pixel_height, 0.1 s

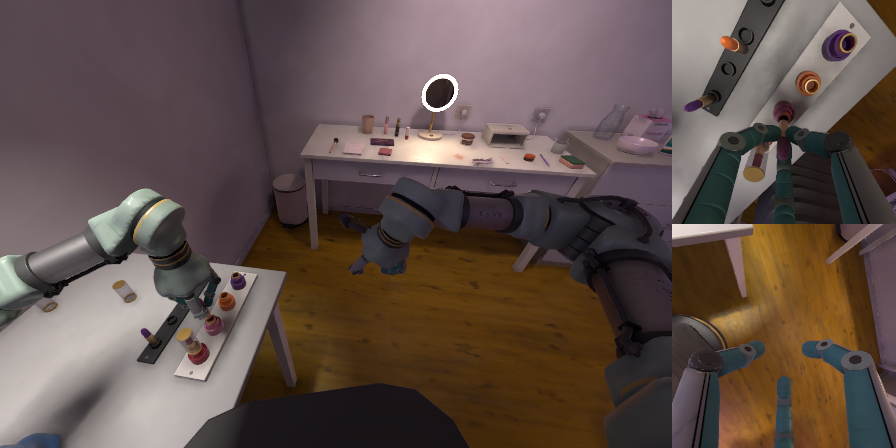R 82 436 393, -12 92 38, 83 -11 54, 49, tips 0 -33 146, 28 16 146, -28 17 146. L -284 482 310, 0 100 0, 53 -1 85, 7, tips 0 11 145, 10 -6 145, -10 -6 145. Base. Camera 586, 0 64 77, 100 0 0

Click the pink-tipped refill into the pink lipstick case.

R371261150500500500501t500500500i501500500m499500500 L202305101500500500523t500474481i466519470m533519470
